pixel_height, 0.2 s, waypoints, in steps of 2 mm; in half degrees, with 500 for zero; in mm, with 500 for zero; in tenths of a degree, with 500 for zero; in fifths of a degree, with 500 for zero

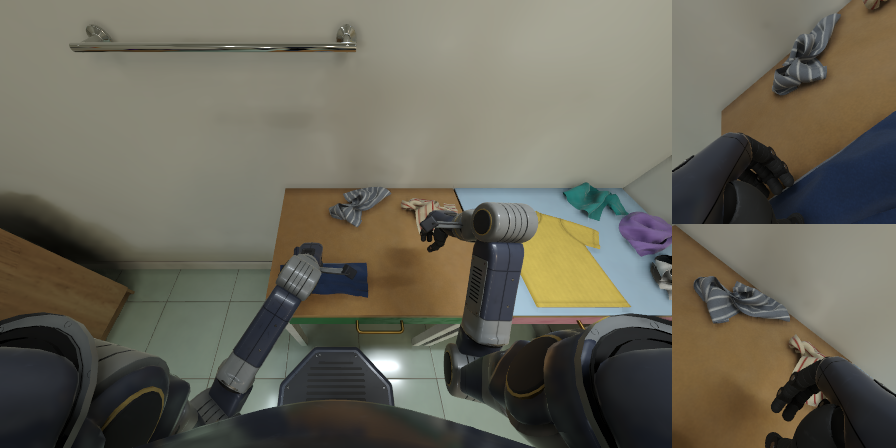R 247 514 305, -4 99 -11, -1 11 99, 18, tips 15 30 124, 24 63 125, 6 63 126, -10 41 66, -21 39 60. L -57 620 282, 0 100 1, 0 1 -100, 27, tips 15 -26 124, 21 -67 125, 4 -67 125, -13 -69 121, -28 -69 110. Base. Head 0 54. Camera 1447, 0 81 58, 100 0 0

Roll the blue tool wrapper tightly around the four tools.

R427242467500500500501t500500500i500500500r500500500l500501499 L315266415498500500501t500501500i500499500m500499500r500499500l500498500 B499500500 E499500
